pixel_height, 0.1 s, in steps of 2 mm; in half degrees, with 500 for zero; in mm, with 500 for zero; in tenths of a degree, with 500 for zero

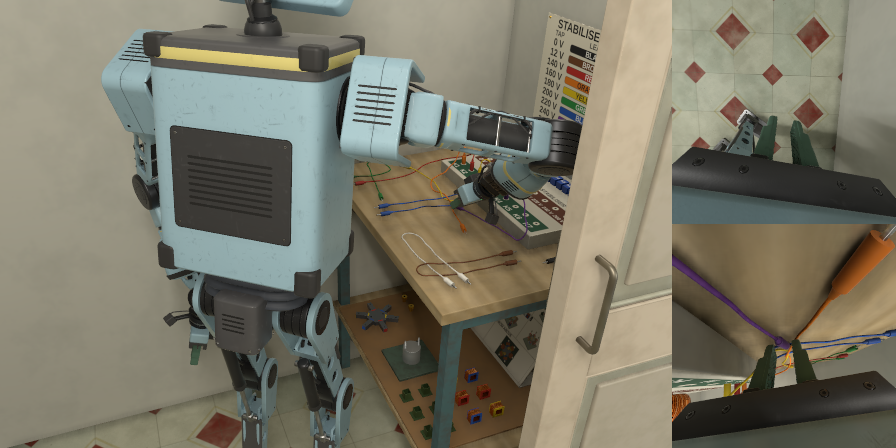R 321 841 1495, -34 70 63, -88 0 -47, 23. L -409 1208 1302, -25 97 -7, -14 4 99, 20. Base. Camera 1682, -1 52 86, 100 2 0

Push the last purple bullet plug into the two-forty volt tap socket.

R458204417500500500500 L194356237 B500500500
